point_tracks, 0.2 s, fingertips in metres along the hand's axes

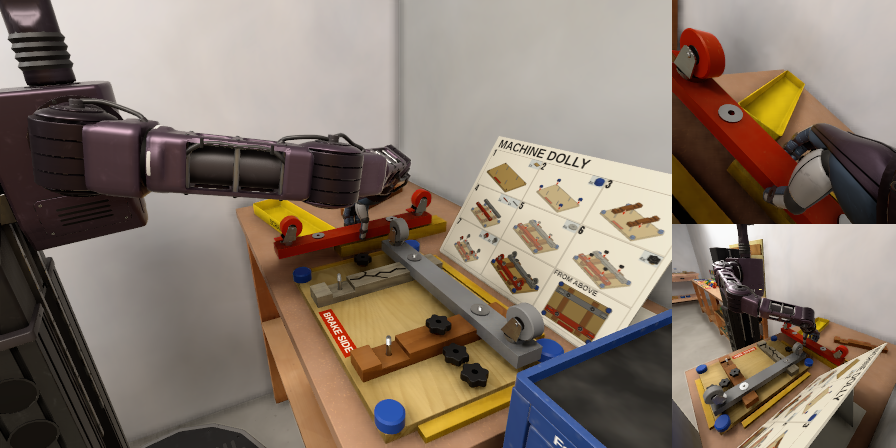R 48 18 908, -1 93 36, -50 -32 81, 36, tips 13 16 104, 18 66 105, 4 64 105, -10 62 102, -23 60 92. Base. Camera 435, -7 -91 -41
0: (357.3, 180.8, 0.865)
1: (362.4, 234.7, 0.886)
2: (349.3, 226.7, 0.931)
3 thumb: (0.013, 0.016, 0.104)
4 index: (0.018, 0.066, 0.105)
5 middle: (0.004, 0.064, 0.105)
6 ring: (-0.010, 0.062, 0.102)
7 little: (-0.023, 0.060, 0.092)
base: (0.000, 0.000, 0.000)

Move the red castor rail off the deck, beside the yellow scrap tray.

0: (357.3, 182.6, 0.866)
1: (360.6, 235.3, 0.893)
2: (351.1, 229.4, 0.926)
3 thumb: (0.015, 0.057, 0.086)
4 index: (0.017, 0.041, 0.098)
5 middle: (0.003, 0.051, 0.101)
6 ring: (-0.010, 0.056, 0.100)
7 little: (-0.023, 0.058, 0.092)
